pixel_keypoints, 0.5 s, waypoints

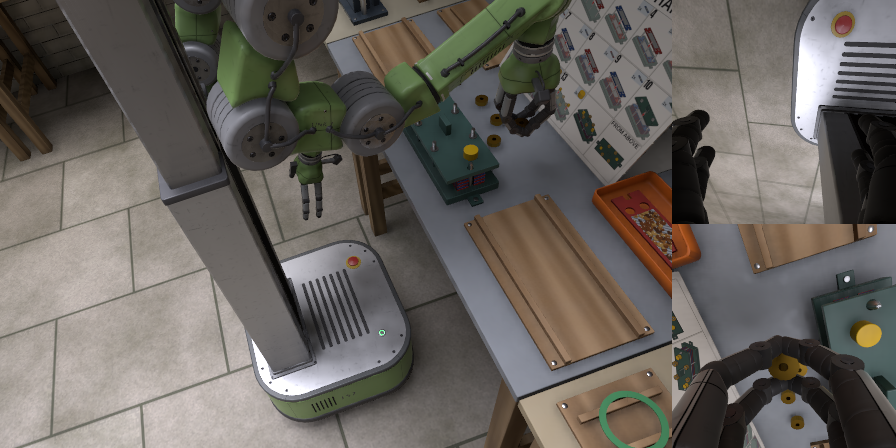R 336 -182 948, 16 60 78, -99 13 10, 0, tips 19 -5 146, 18 2 144, -18 5 145, -18 -1 144. L -86 -85 1454, -12 57 81, 30 80 -52, 126, tips 18 74 147, 18 -74 147, -18 -74 147, -18 74 147. Base. Camera 1601, -15 -60 -78

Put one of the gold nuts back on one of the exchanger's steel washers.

R611277523614362516606353526t499515492i500480489m500480488r500518489 L472410500476484500462423500 B500500500
